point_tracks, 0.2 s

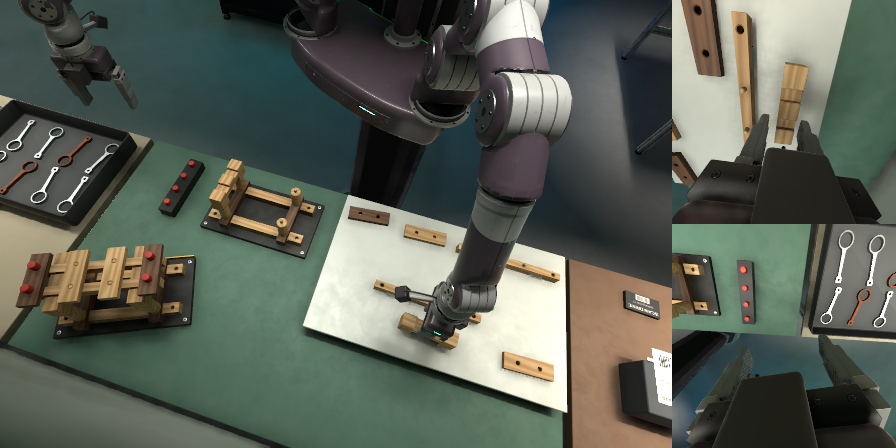R -519 -285 798, -5 47 88, -100 -6 -3, 94. L 198 210 749, -6 46 88, -42 79 -45, 42. Base. Camera 819, 5 -47 -88
0: (77.1, 51.3, 0.692)
1: (133.8, 100.4, 0.799)
2: (83.2, 96.9, 0.796)
10: (446.3, 306.6, 0.643)
11: (422.6, 334.0, 0.735)
12: (431.1, 307.7, 0.763)
base: (0.000, 0.000, 0.000)

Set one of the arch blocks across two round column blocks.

0: (77.1, 51.3, 0.692)
1: (133.7, 100.4, 0.799)
2: (83.2, 96.9, 0.796)
10: (452.6, 312.1, 0.643)
11: (428.9, 339.3, 0.735)
12: (436.3, 312.4, 0.763)
